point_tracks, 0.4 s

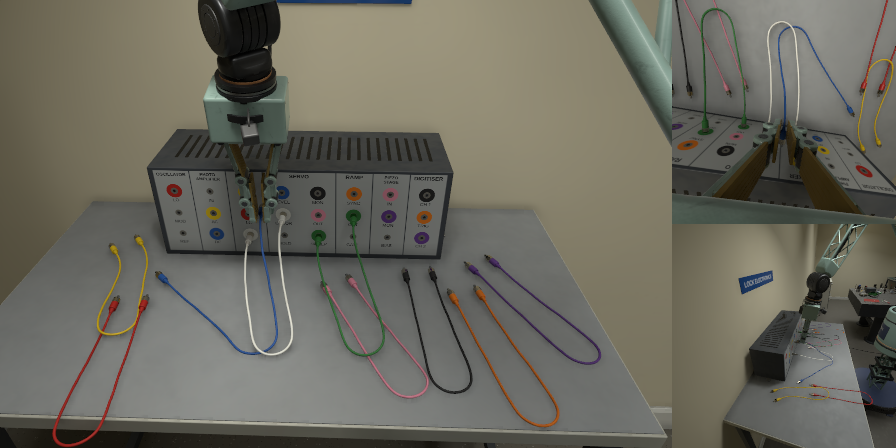R -139 -29 884, -2 73 68, -100 -1 -2, 11. Base. Camera 619, 0 -84 -55
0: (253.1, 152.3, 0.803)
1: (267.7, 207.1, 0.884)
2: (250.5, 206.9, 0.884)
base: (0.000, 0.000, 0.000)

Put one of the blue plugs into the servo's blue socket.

0: (270.4, 140.4, 0.801)
1: (282.0, 196.9, 0.882)
2: (271.0, 196.7, 0.882)
